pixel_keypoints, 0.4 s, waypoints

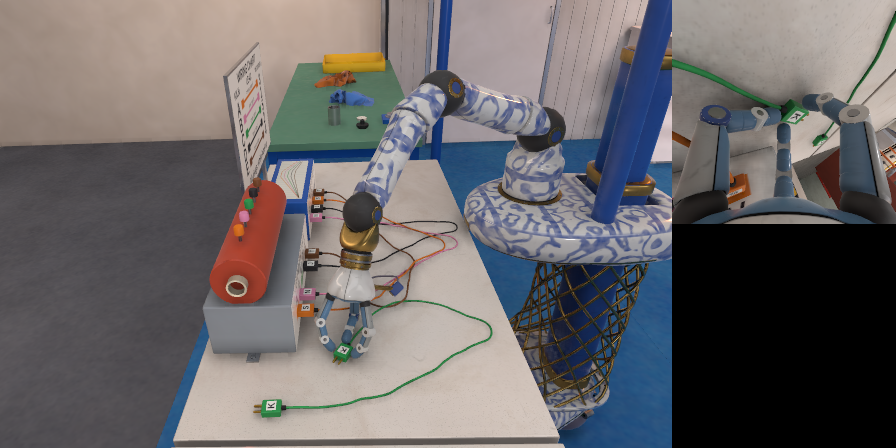R 14 227 877, -14 99 7, -29 3 -96, 29, tips 0 -13 134, 28 16 147, -20 11 146. Base. Camera 1500, -4 -86 -50

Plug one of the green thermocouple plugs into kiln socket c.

R516586501509674496503683506i492495500m508496501 B500500500
